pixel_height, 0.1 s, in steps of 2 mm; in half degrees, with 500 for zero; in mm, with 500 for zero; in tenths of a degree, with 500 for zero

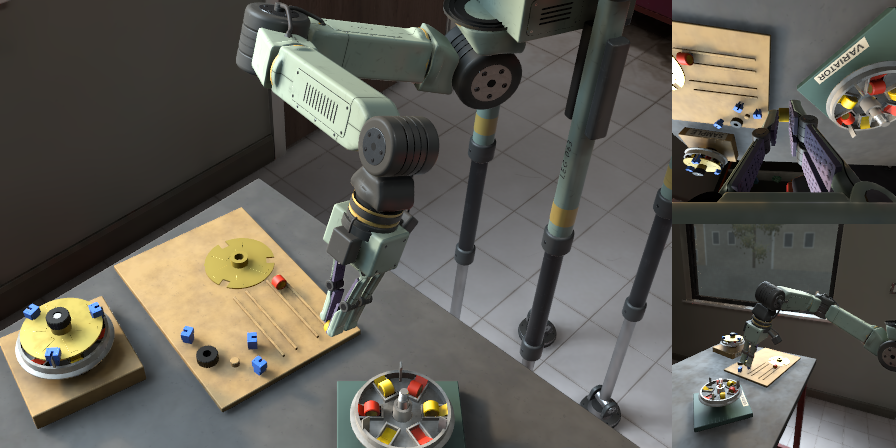R 1 842 734, -28 94 -19, 67 5 -74, 13. Base. Camera 1780, 0 68 73, 100 0 0

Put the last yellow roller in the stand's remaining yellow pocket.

R354335476508491492487
